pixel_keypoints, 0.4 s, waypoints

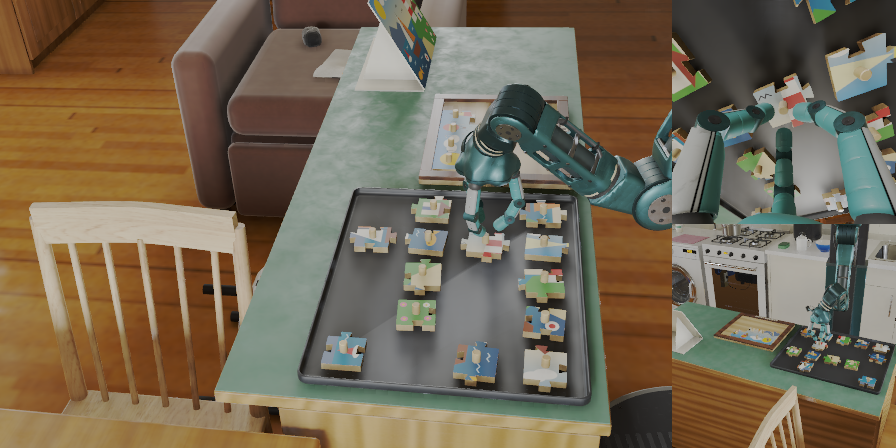R 244 -4 1413, 8 82 57, 39 50 -77, 23, tips 0 -20 152, 17 10 153, -17 10 153. Base. Camera 879, -7 -82 -57

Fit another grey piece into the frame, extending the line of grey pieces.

R650406503642492502654510505t500500501i500500500m500500500 B500500500
